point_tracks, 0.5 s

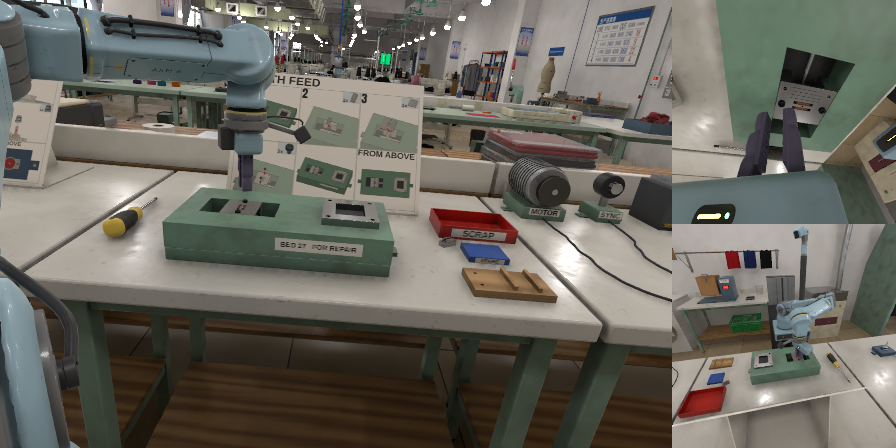R -151 -69 697, -8 93 36, 40 36 -84, 15. Base. Camera 298, 8 -93 -36
0: (245.4, 108.6, 0.655)
1: (243.0, 179.1, 0.712)
2: (247.6, 184.8, 0.683)
base: (0.000, 0.000, 0.000)

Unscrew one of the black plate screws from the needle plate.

0: (245.6, 122.5, 0.659)
1: (243.3, 191.5, 0.717)
2: (247.9, 197.7, 0.687)
